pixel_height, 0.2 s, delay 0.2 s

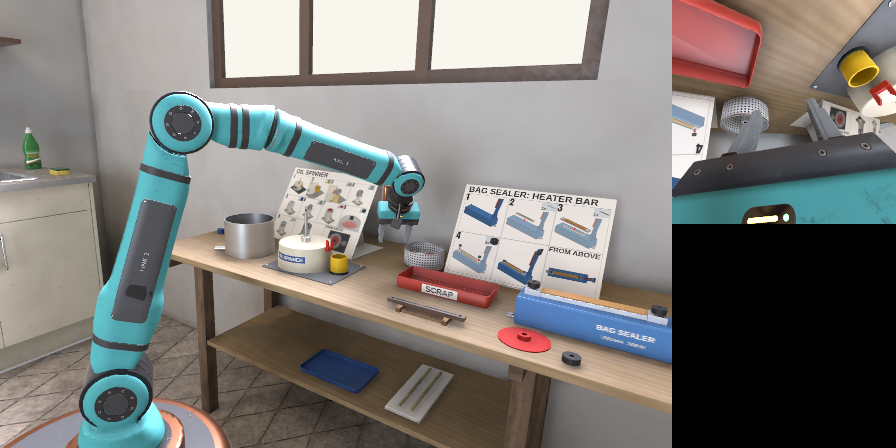R 175 338 1228, -3 87 50, -100 -1 -4, 62. Base. Camera 470, 1 24 97, 100 -2 0

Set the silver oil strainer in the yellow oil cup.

R432243126501537499514 B500500500
